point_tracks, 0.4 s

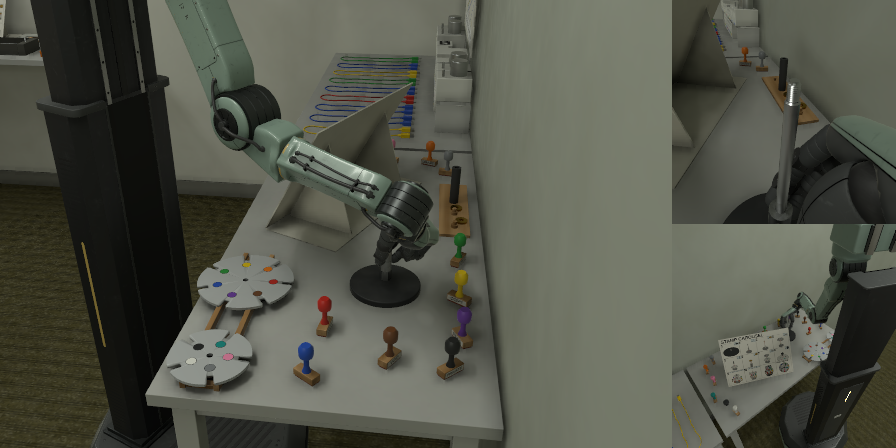R 98 59 1262, -36 60 71, 70 -33 63, 13, tips 18 40 148, 31 72 150, 8 74 149, -13 49 76. Base. Camera 728, 0 -88 -47
0: (413.7, 215.9, 1.176)
1: (380.1, 257.1, 1.251)
2: (391.5, 250.8, 1.273)
3: (0.018, 0.040, 0.148)
4: (0.031, 0.072, 0.150)
5: (0.008, 0.074, 0.149)
6: (-0.013, 0.049, 0.076)
base: (0.000, 0.000, 0.000)

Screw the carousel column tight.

0: (392.9, 220.8, 1.162)
1: (379.4, 254.5, 1.263)
2: (389.6, 253.9, 1.265)
3: (0.021, 0.053, 0.144)
4: (0.030, 0.063, 0.147)
5: (0.008, 0.067, 0.147)
6: (-0.013, 0.050, 0.071)
